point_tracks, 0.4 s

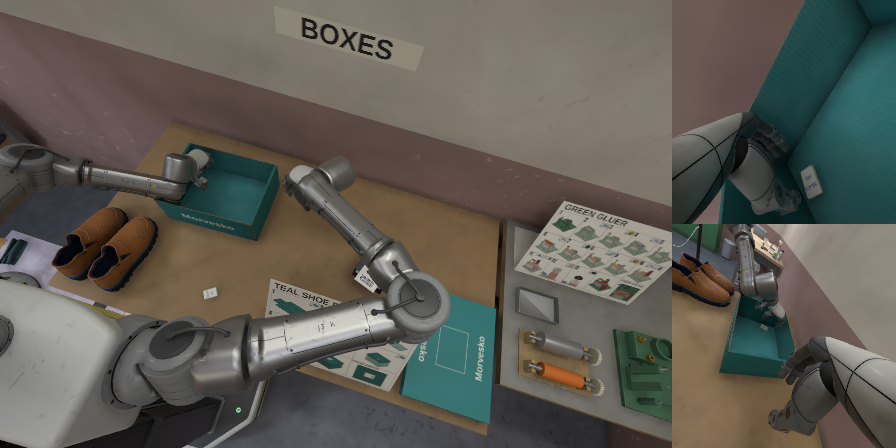R -109 -79 919, -9 45 89, -72 -64 25, 46, tips 13 19 134, 25 82 136, 6 82 136, -12 82 131. L -514 -196 1169, -43 27 86, -39 81 -44, 58, tips 13 -14 134, 25 -88 136, 6 -88 136, -11 -88 131. Base. Camera 1062, 9 -45 -89
0: (297.7, 172.7, 0.812)
1: (306.2, 203.6, 0.911)
2: (290.9, 189.8, 0.927)
3: (0.013, 0.019, 0.134)
4: (0.025, 0.082, 0.136)
5: (0.006, 0.082, 0.136)
6: (-0.012, 0.082, 0.131)
10: (201.0, 156.8, 1.065)
11: (193.3, 178.9, 1.151)
12: (205.3, 163.8, 1.186)
13: (0.013, -0.014, 0.134)
14: (0.025, -0.088, 0.136)
15: (0.006, -0.088, 0.136)
16: (-0.011, -0.088, 0.131)
base: (0.000, 0.000, 0.000)

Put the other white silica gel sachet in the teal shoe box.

0: (297.9, 170.4, 0.804)
1: (306.5, 201.9, 0.903)
2: (291.0, 188.0, 0.919)
10: (200.5, 154.9, 1.057)
11: (192.7, 177.3, 1.144)
12: (204.8, 162.2, 1.178)
13: (0.012, -0.014, 0.134)
14: (0.026, -0.089, 0.135)
